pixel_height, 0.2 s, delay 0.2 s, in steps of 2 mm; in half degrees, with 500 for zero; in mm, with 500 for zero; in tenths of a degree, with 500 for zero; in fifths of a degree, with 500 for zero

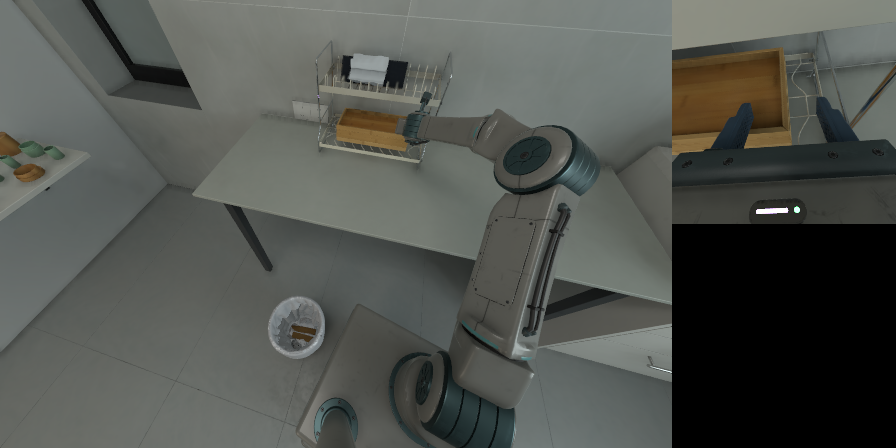R 276 475 761, 22 54 82, 96 2 -27, 70. Base. Head 29 55. Camera 1413, 0 82 58, 100 0 0

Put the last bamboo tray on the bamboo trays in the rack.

R410131487500500500501 B500500500 E499500
